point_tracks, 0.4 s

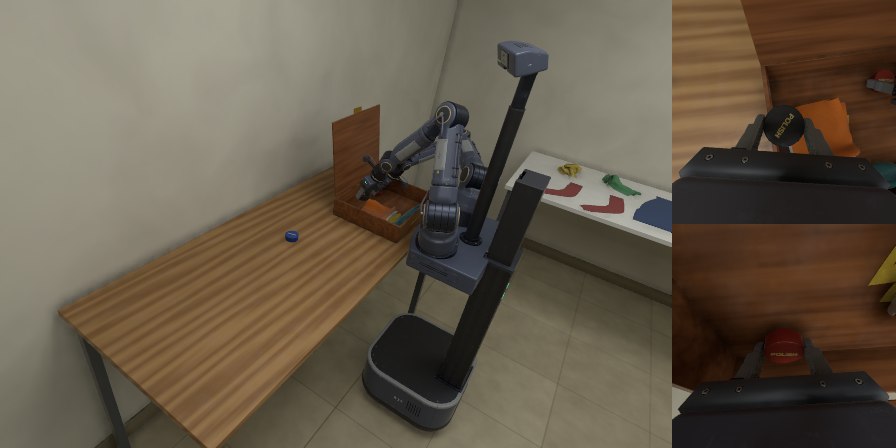R 210 -170 2063, -48 56 68, -55 40 -73, 54. L 122 -131 1778, -40 53 75, 74 -30 60, 54. Base. Camera 1006, 11 -83 -55
0: (389.8, 174.5, 1.982)
1: (379.8, 187.1, 2.090)
2: (372.8, 192.1, 2.036)
10: (375.7, 176.4, 1.688)
11: (368.5, 191.0, 1.801)
12: (356.7, 195.3, 1.756)
base: (0.000, 0.000, 0.000)

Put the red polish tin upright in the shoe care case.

0: (389.6, 174.6, 1.981)
1: (379.4, 187.4, 2.088)
2: (372.8, 192.1, 2.037)
10: (375.8, 176.4, 1.688)
11: (368.2, 191.1, 1.799)
12: (357.1, 195.1, 1.757)
